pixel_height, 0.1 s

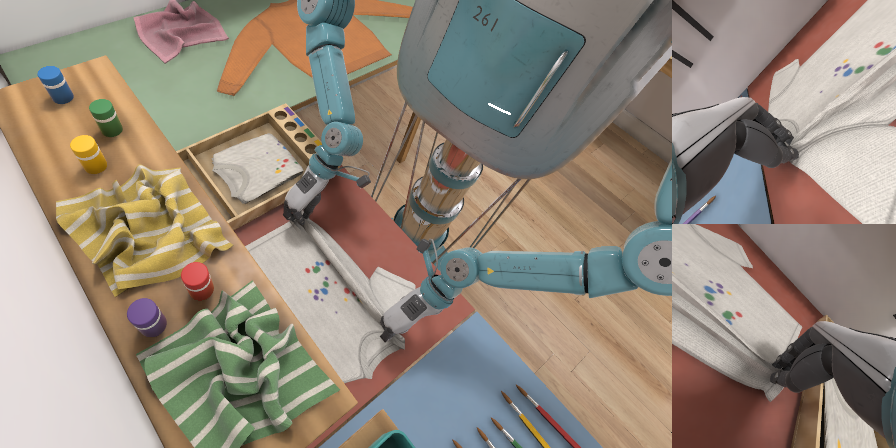R 12 832 515, 0 100 -1, -79 -1 -61, 0, tips 15 36 125, 22 49 125, 5 50 125. L 211 834 260, 0 100 0, 79 0 62, 1, tips 16 -35 125, 22 -52 126, 4 -51 125. Base. Camera 866, 10 85 52, 99 -11 0

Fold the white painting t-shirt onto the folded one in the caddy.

R298215052501499500500t504531486i497480490m500491495 L389326051500500500499t502468486i496520490m500509495
